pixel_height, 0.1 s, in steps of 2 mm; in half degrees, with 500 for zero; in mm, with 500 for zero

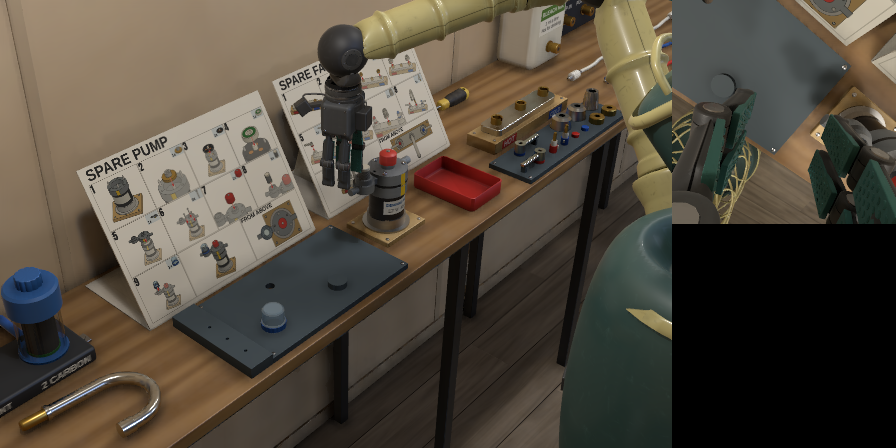R 10 848 1453, 0 100 0, 36 0 93, 54. Camera 1910, 0 55 83, 100 0 0

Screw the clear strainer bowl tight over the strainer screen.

R328191521500473500500
